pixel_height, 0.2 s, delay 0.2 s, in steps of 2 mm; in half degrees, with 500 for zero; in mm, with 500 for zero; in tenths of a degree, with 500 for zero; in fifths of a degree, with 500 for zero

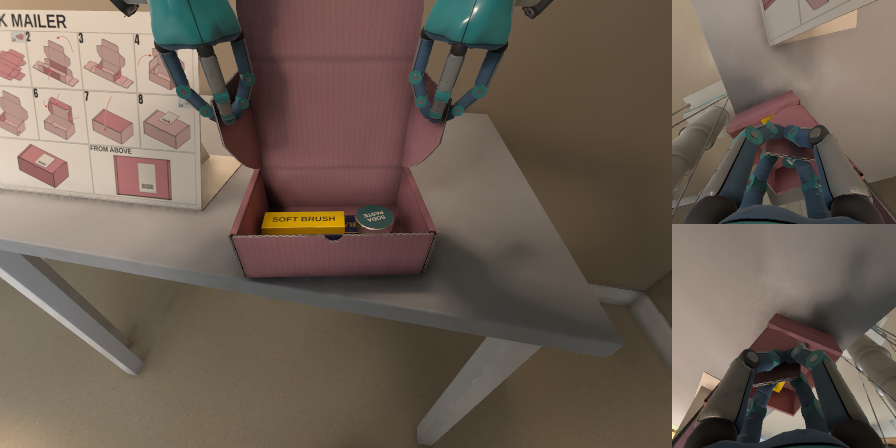R 125 118 344, -6 99 12, -39 9 -92, 2, tips 0 -7 122, 8 0 123, 0 8 123, -8 0 123. L -134 118 339, 3 99 13, -41 -10 91, 2, tips 0 8 122, 8 0 123, 0 -7 123, -8 0 123. Base. Head -2 42. Camera 1100, 0 66 75, 100 0 0

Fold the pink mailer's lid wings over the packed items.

R426111491502535500498t500508494i487499493m500488493r512499494 L237113491502465500498t500487492i481500487m500519487r518500488 B500500500
